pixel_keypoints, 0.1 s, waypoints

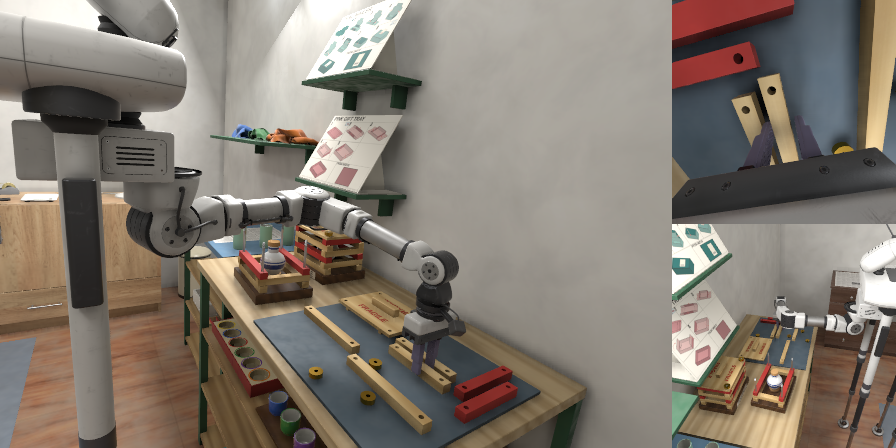R 190 307 815, -9 97 21, -83 5 -55, 30. Base. Camera 490, 9 -97 -21

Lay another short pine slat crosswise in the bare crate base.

R593637502593708502577717502 B500500500
